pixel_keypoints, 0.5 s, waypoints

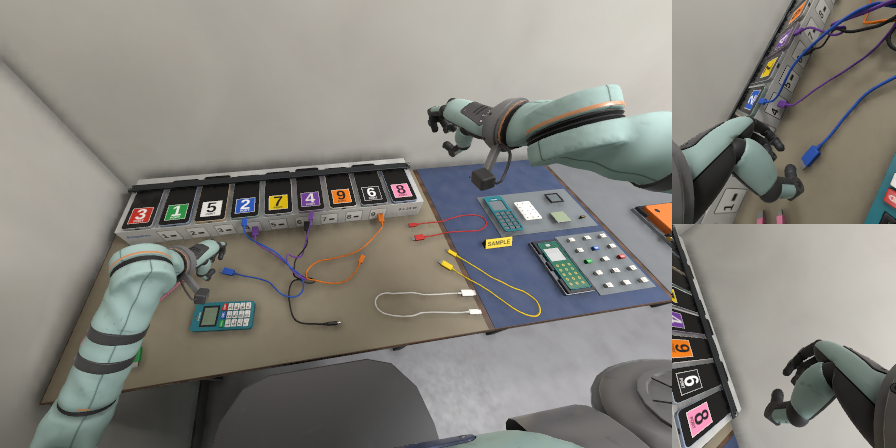R 189 -157 440, -1 11 99, -51 -85 9, 13, tips 14 21 90, 14 57 92, 5 36 63. L -282 99 567, -13 55 82, -24 79 -57, 13, tips 14 -22 90, 14 -58 91, 5 -36 62. Base. Head -9 46. Camera 1329, 2 -58 -82

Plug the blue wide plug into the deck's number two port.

R640309500607385499595359500t500500500m500500500 L381537574391577566396564558t500501501i500500500m500500500 B500500500
